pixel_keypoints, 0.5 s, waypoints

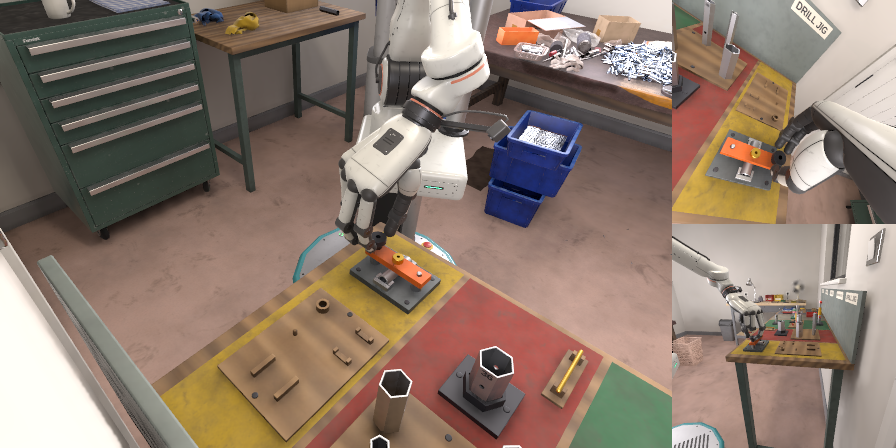R 73 16 726, -2 76 65, -83 35 -44, 31, tips 21 40 176, 34 92 178, 9 93 178, -14 58 93, -30 56 84. Base. Camera 556, 2 -77 -64

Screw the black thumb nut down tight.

R547429511546511501534520515t502522495i498487497m499487496r500500497l501500498 B500500500
